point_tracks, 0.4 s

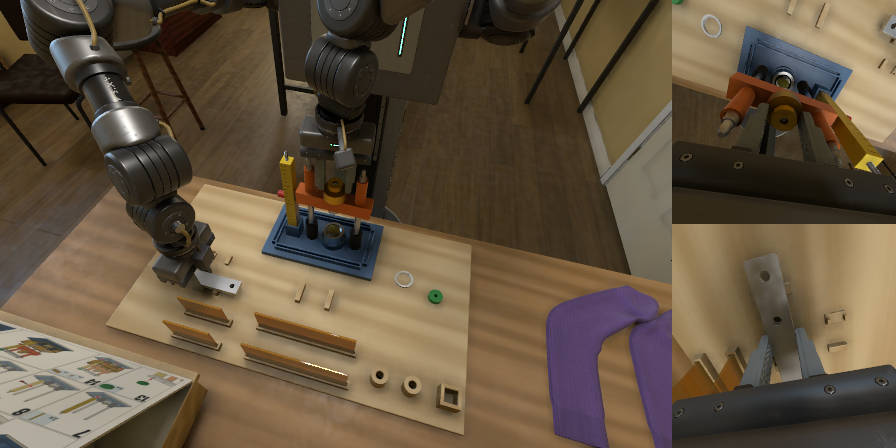R -268 108 682, -3 60 80, 27 -76 59, 28. L -1 -72 609, -4 60 80, -99 -14 5, 37. Base. Camera 1442, 2 -61 -80
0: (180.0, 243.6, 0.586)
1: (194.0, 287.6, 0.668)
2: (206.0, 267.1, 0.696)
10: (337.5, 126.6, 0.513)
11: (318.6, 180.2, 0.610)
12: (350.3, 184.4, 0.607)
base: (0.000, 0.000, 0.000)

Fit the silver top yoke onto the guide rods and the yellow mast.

0: (174.5, 233.8, 0.564)
1: (190.8, 278.6, 0.648)
2: (201.1, 261.4, 0.671)
10: (337.4, 126.7, 0.513)
11: (318.5, 180.3, 0.610)
12: (350.2, 184.5, 0.607)
